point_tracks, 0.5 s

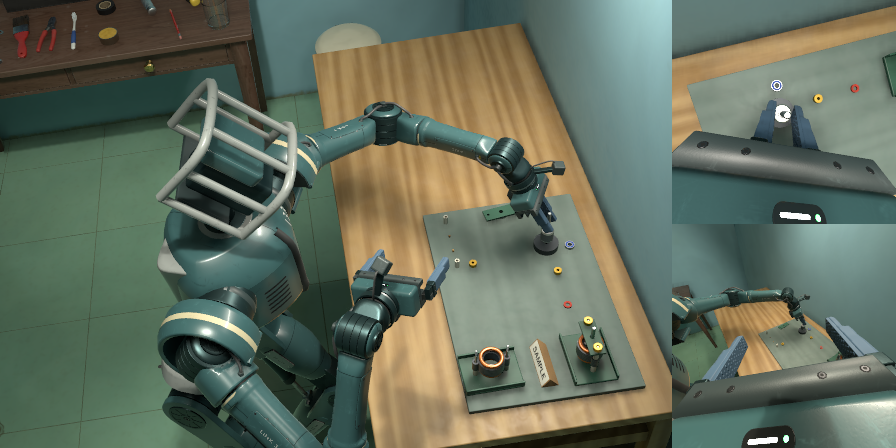R 129 64 1536, 45 -51 73, 87 9 -48, 110. L 474 -4 2000, 55 68 49, -37 72 -58, 22. Base. Camera 1635, -10 -66 -75
0: (381.0, 300.9, 1.448)
1: (376.2, 256.3, 1.567)
2: (445.6, 265.0, 1.505)
10: (523.7, 183.7, 1.941)
11: (545.6, 228.1, 1.987)
12: (550.0, 214.4, 2.012)
base: (0.000, 0.000, 0.000)

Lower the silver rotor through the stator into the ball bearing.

0: (380.9, 300.9, 1.448)
1: (376.1, 256.3, 1.567)
2: (445.5, 265.0, 1.505)
10: (523.5, 183.7, 1.941)
11: (546.6, 224.5, 1.994)
12: (548.7, 217.9, 2.006)
